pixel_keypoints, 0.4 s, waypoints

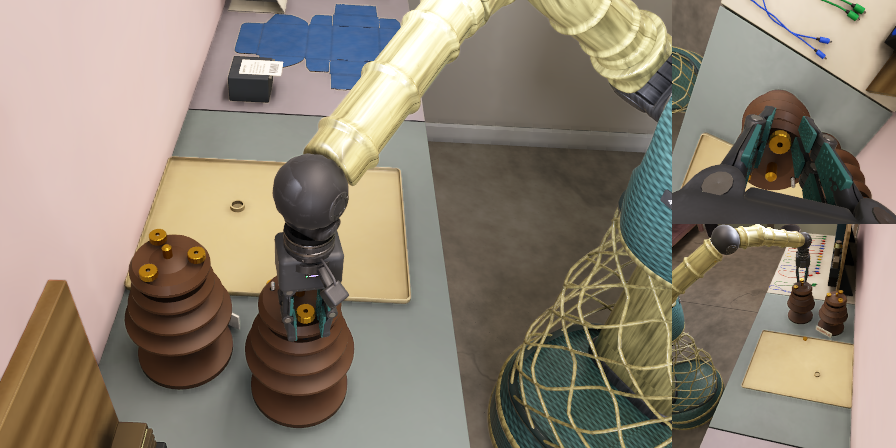R -41 130 880, -5 72 69, -98 9 -17, 33. Base. Camera 1765, 5 -72 -69

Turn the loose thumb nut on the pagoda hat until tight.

R480542508486611522469650492 B500500500
